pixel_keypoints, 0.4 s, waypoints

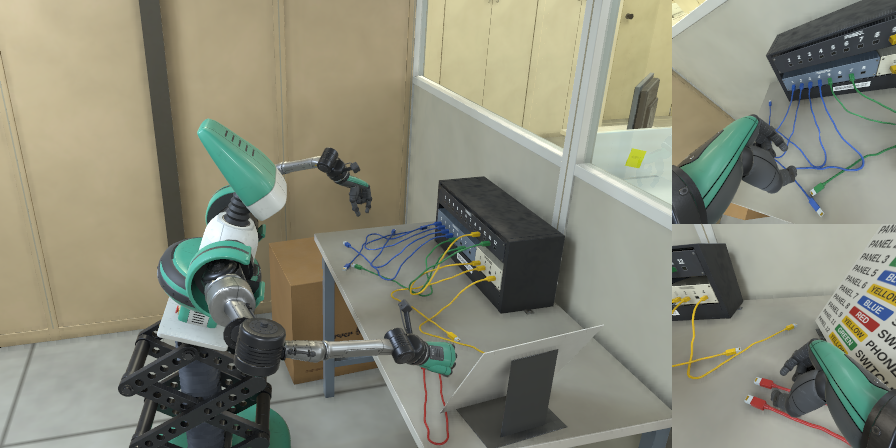R 255 342 1590, 4 43 90, 100 -1 -4, 14, tips 15 26 124, 15 67 126, 6 43 75, -10 40 66, -22 40 59. L 88 -44 2085, 15 96 25, -72 28 -64, 14, tips 15 -27 124, 15 -68 126, 6 -43 74, -10 -40 66, -21 -39 59. Base. Camera 1776, 0 -91 -41

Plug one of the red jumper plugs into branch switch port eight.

R605682513595700511606701512t500500500i500500500m500500500l500500500 L520427500521482499530476502t500500500i500500500m500500500r500500500l500500500 B500500500
